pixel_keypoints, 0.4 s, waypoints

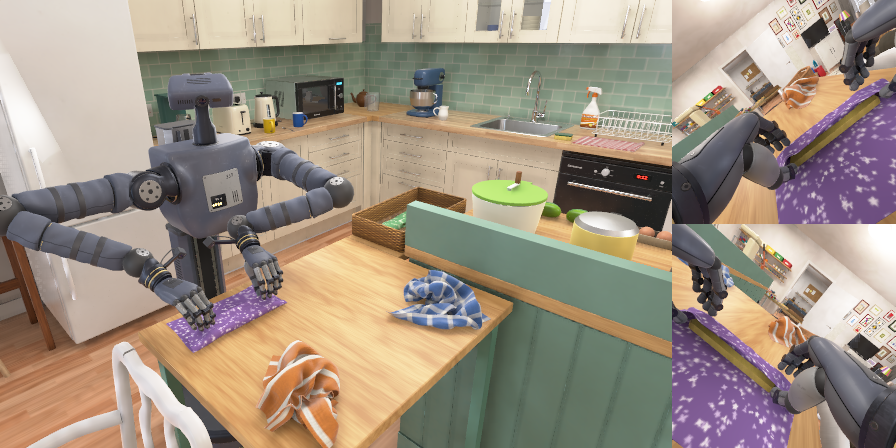R -319 237 1083, 43 89 15, 73 -25 -63, 29, tips 15 25 124, 21 69 125, 4 69 125, -12 69 122, -28 71 109. L -197 187 1198, 23 97 -3, -48 14 86, 28, tips 15 -25 124, 21 -68 125, 4 -69 125, -13 -69 122, -27 -71 109. Base. Camera 679, -2 -92 -40

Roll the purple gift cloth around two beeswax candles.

R343578497363643497373640501t500499500i500500500m500499500r500500499l500500500 L416535497423601499429600499t500501500i500500500m500499500r500500500l500500500 B500500500
